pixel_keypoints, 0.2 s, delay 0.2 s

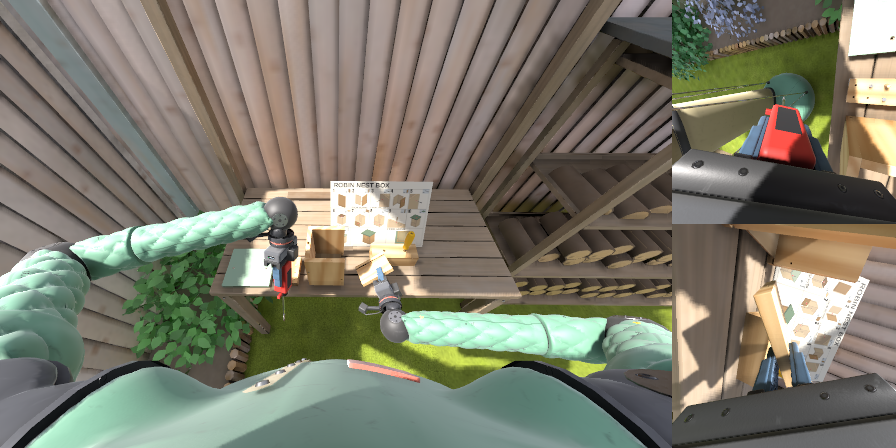R 163 178 814, -4 -53 84, -47 -74 -49, 15. L -161 159 673, -8 89 44, 27 -41 87, 42. Base. Head 0 52. Camera 1644, 0 -61 -79

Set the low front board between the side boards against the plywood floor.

R544575485536553496533548511 L452574518456614502447631514 B500500500
